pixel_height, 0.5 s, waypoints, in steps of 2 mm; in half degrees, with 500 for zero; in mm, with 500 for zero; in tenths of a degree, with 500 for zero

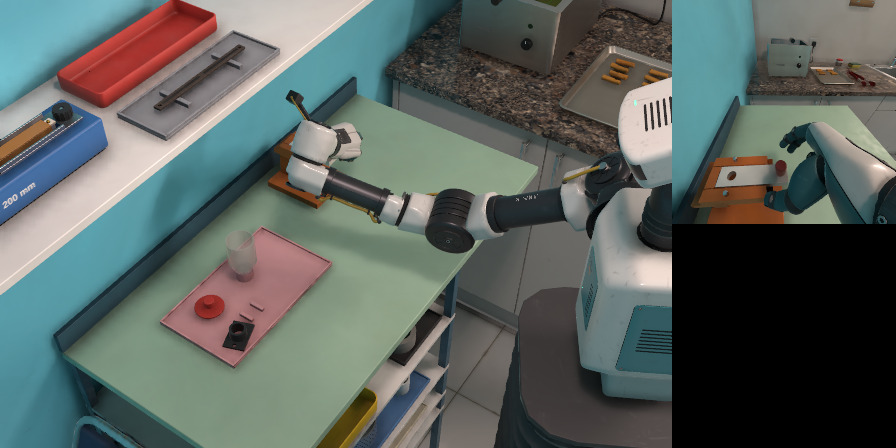R -41 1204 1436, -29 84 46, 83 -1 55, 67, tips 15 5 125, 24 87 126, 6 87 125, -10 41 62, -22 40 55. Base. Camera 2244, -2 71 71, 100 2 0

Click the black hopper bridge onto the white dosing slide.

R328148524500500500505t500498500i500503500m500502500r500500503l500500503 B500500500
